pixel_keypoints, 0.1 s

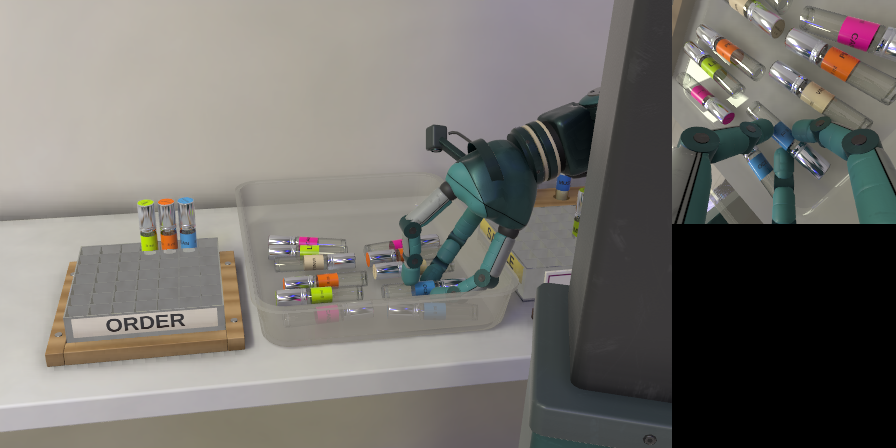R 96 58 823, -52 81 29, 84 40 38, 20, tips 0 -19 152, 15 9 152, -15 9 151. Base. Camera 427, 1 -90 -43

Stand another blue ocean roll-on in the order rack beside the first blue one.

R658441501582578504601590497t500509497i490494495m510494495
